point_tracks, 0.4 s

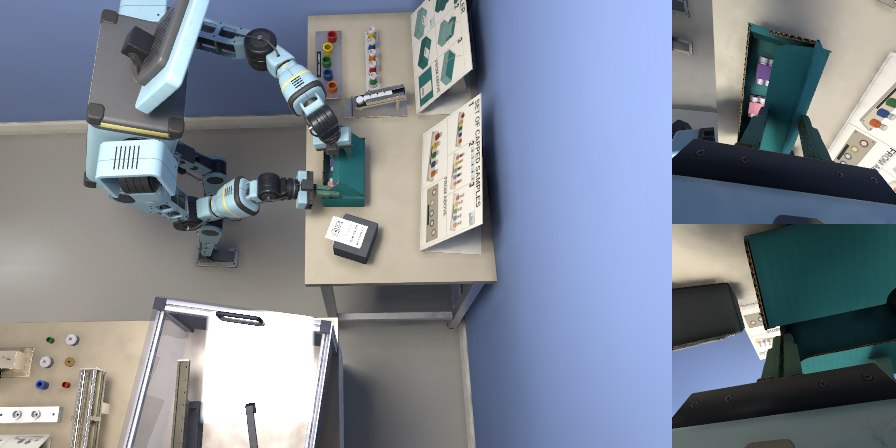R -3 -100 1958, 98 6 21, -3 -93 38, 3. L 14 -220 1949, 25 35 91, 97 -9 -23, 43. Base. Camera 2686, -5 -36 -93
0: (296.4, 188.5, 1.932)
1: (334.3, 194.5, 1.953)
2: (334.1, 187.9, 1.962)
10: (329.7, 134.1, 1.840)
11: (349.2, 151.2, 1.942)
12: (329.7, 153.5, 1.956)
base: (0.000, 0.000, 0.000)

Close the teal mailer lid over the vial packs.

0: (296.0, 188.6, 1.932)
1: (334.1, 195.8, 1.951)
2: (333.7, 186.0, 1.963)
10: (329.9, 134.3, 1.842)
11: (349.3, 151.4, 1.944)
12: (330.0, 153.7, 1.958)
